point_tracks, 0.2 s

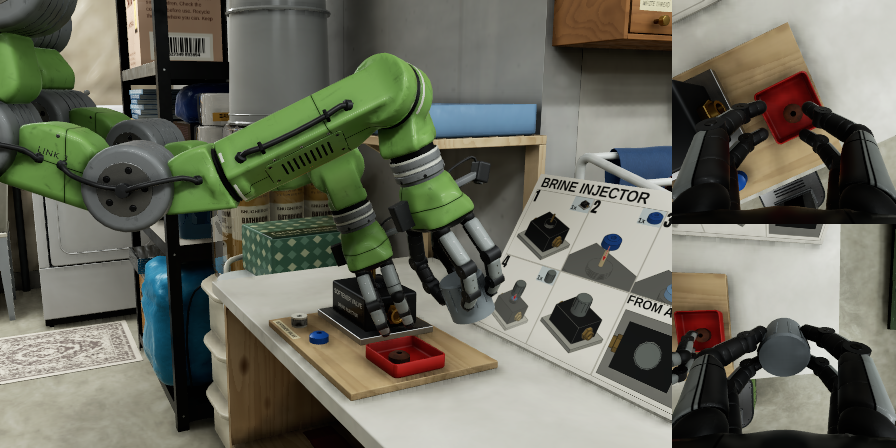R 156 80 782, 38 90 20, 42 3 -91, 35, tips 18 -26 146, 18 25 146, -18 25 146, -18 -25 146. L 86 139 967, 37 91 17, -1 19 -98, 38, tips 18 27 147, 18 -27 147, -18 -26 146, -18 27 147. Base. Camera 403, -1 -98 -19
0: (429.4, 199.0, 0.758)
1: (450.6, 286.4, 0.807)
2: (477.8, 291.9, 0.758)
3: (0.018, -0.026, 0.146)
4: (0.018, 0.025, 0.146)
5: (-0.018, 0.025, 0.146)
6: (-0.018, -0.025, 0.146)
10: (364.0, 242.9, 0.947)
11: (394.1, 322.3, 0.938)
12: (391.2, 309.4, 0.996)
13: (0.018, 0.027, 0.147)
14: (0.018, -0.027, 0.147)
15: (-0.018, -0.026, 0.146)
16: (-0.018, 0.027, 0.147)
base: (0.000, 0.000, 0.000)

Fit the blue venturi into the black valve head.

0: (429.2, 198.8, 0.758)
1: (454.1, 286.9, 0.800)
2: (473.7, 290.9, 0.765)
3: (0.018, -0.009, 0.141)
4: (0.022, 0.000, 0.137)
5: (-0.014, 0.001, 0.137)
6: (-0.014, 0.000, 0.137)
10: (345.7, 226.7, 0.970)
11: (366.2, 306.7, 0.963)
12: (364.9, 295.1, 1.020)
15: (-0.018, -0.027, 0.147)
16: (-0.018, 0.028, 0.147)
